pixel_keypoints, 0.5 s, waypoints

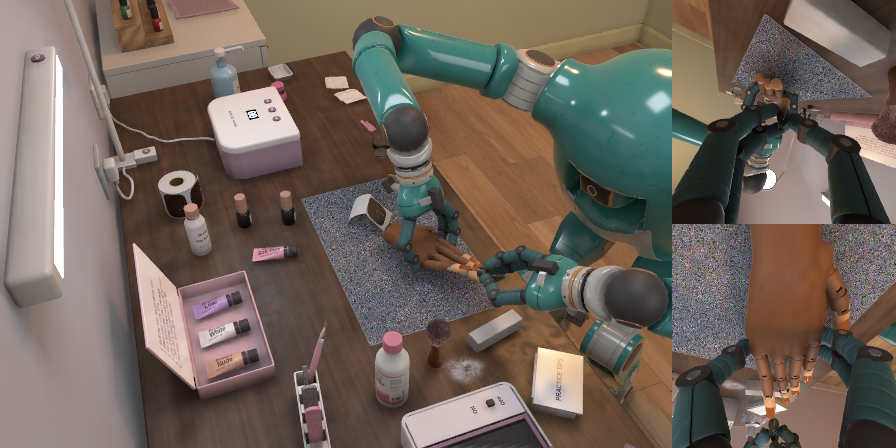R 166 47 1091, 24 84 49, 71 -50 50, 69, tips 0 -44 145, 12 41 146, -12 44 146. L 243 77 963, -54 -6 84, -64 67 -36, 5, tips 0 12 145, 12 -14 147, -12 -7 145. Camera 818, -5 -74 -67

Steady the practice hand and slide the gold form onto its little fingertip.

R581450500580554503606521497t500529493i500477496m500475496 L719589500651579501658566499t500500500i500504499m500497502
